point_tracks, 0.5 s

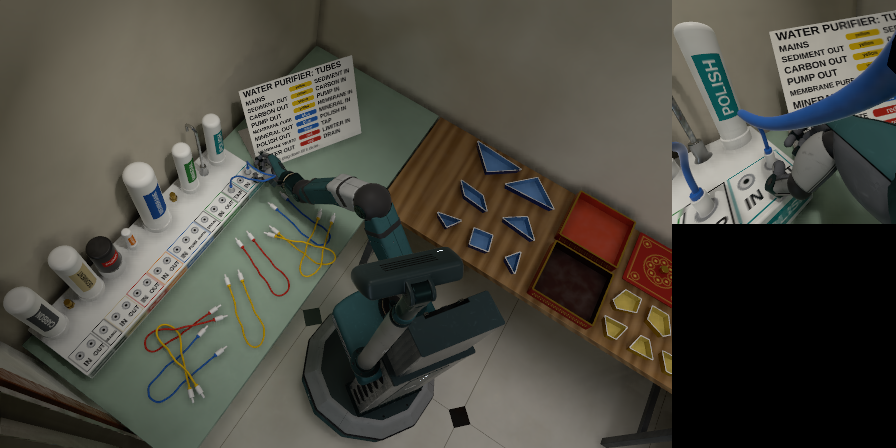R -282 -185 1762, -87 14 48, 3 -94 34, 15, tips 17 26 106, 17 68 108, 7 43 74. Base. Camera 1580, 11 -45 -89
0: (281.0, 161.8, 1.705)
1: (251.9, 173.5, 1.756)
2: (252.8, 164.2, 1.768)
3: (0.017, 0.026, 0.106)
4: (0.017, 0.068, 0.108)
5: (0.007, 0.043, 0.074)
base: (0.000, 0.000, 0.000)

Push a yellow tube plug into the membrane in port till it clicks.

0: (283.2, 161.4, 1.693)
1: (255.9, 172.9, 1.756)
2: (256.0, 162.9, 1.762)
5: (0.007, 0.044, 0.073)
